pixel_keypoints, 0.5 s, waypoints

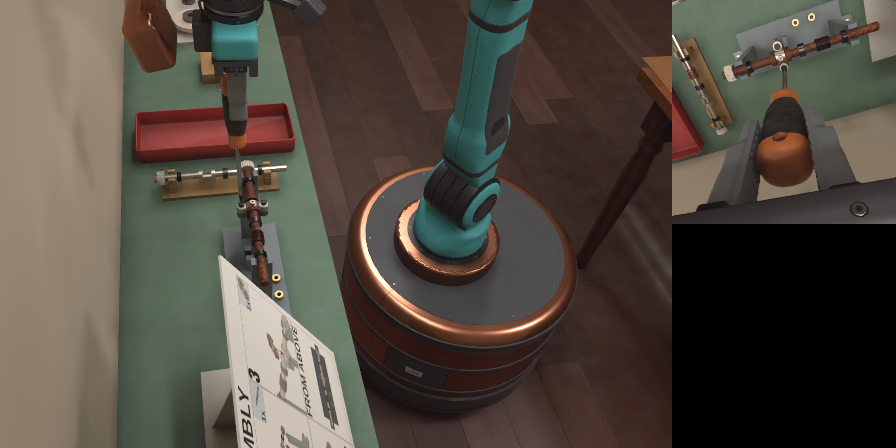R -119 -151 785, -8 66 75, 12 75 -65, 31. Camera 1684, 8 -65 -75

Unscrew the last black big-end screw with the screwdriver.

R398184499408311485395321514
